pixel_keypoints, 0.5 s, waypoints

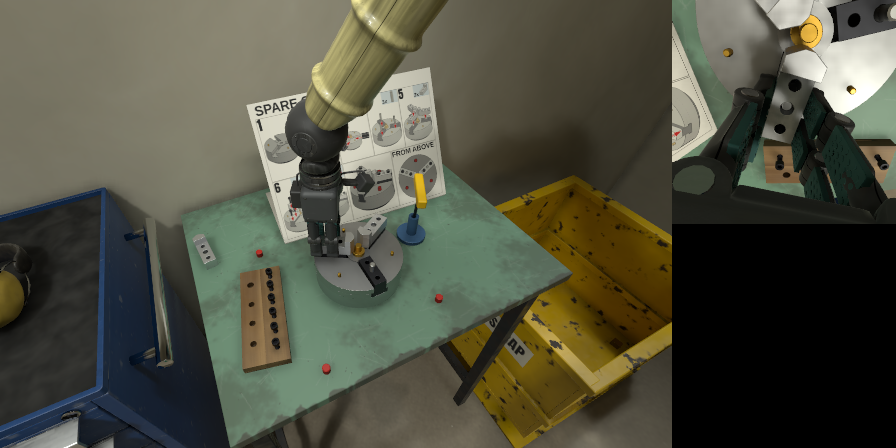R -20 31 641, 3 70 72, -9 72 -69, 26. Camera 582, -4 -70 -71

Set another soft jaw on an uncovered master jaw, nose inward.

R485450500490507507487541493
